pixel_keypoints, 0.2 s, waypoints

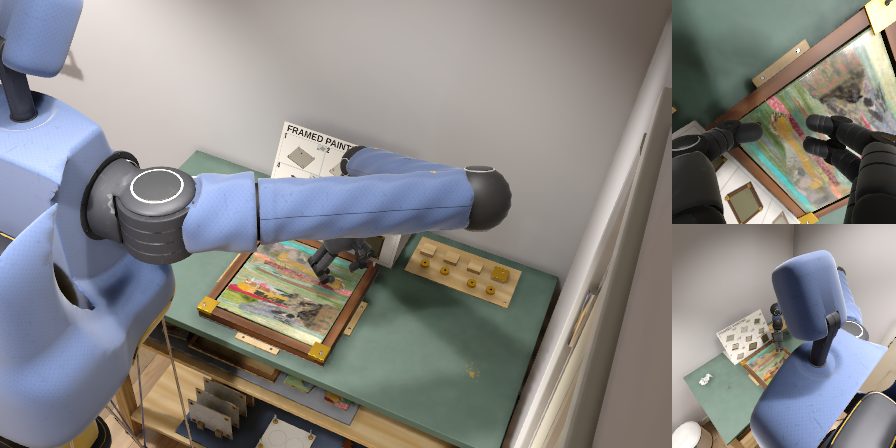R 12 129 1976, -8 73 68, -89 25 -37, 49, tips 0 -37 159, 15 35 161, -15 35 161. Base. Camera 1571, 5 -72 -70

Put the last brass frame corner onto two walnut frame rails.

R554517509560564506538568513t500500501i500500499m500499500 B500500500
